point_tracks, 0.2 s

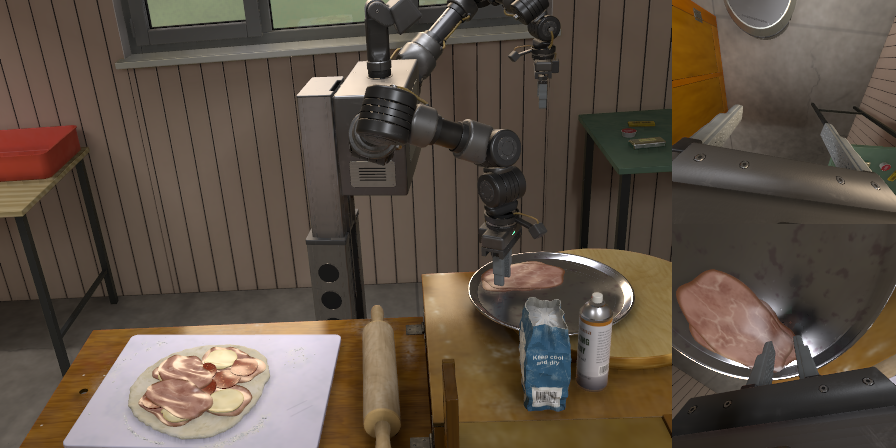R 352 109 1591, 11 88 45, -52 44 -73, 27. L 607 -371 2219, 9 90 43, 20 -44 88, 110. Base. Camera 978, -9 -90 -43
0: (501.0, 224.3, 1.536)
1: (505.4, 269.1, 1.608)
2: (497.4, 279.9, 1.573)
10: (541.9, 56.7, 2.168)
11: (539.9, 90.9, 2.276)
12: (541.6, 103.7, 2.162)
base: (0.000, 0.000, 0.000)

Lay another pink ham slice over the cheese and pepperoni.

0: (500.3, 225.8, 1.537)
1: (505.3, 270.9, 1.607)
2: (496.2, 281.4, 1.574)
